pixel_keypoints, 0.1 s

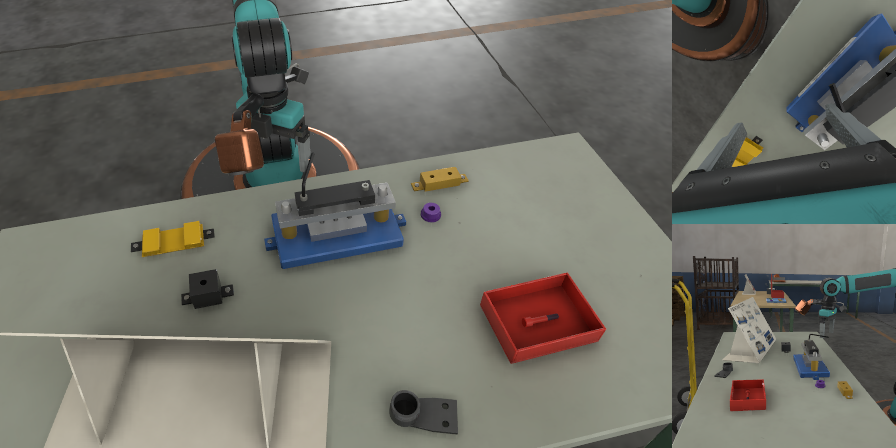R -113 -129 1023, 2 68 73, 92 28 -28, 108. Base. Camera 810, -3 -67 -74

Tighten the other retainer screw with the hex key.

R468321495446382503500418490 B500500500
